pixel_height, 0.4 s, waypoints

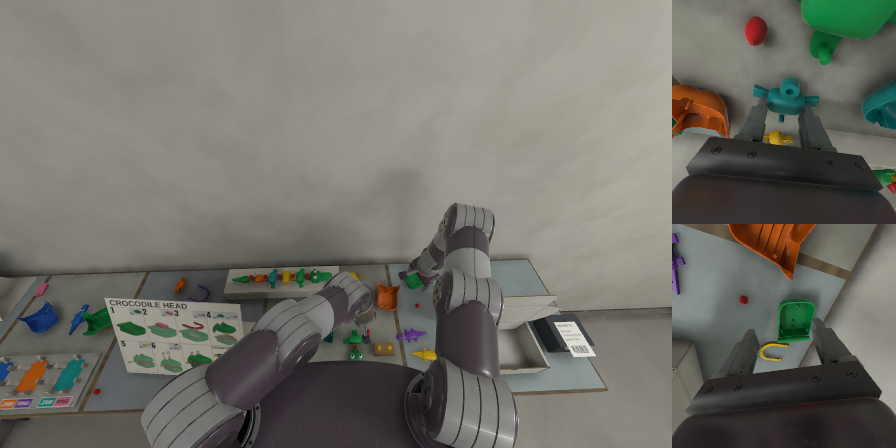R 315 895 494, 6 97 22, -48 -16 86, 75. L 84 993 411, 0 90 43, -100 1 -1, 44. Base. Head -2 49. Camera 1018, 0 76 65, 100 0 0

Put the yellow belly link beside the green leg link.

R418276128503499491500 L357308032500500500490
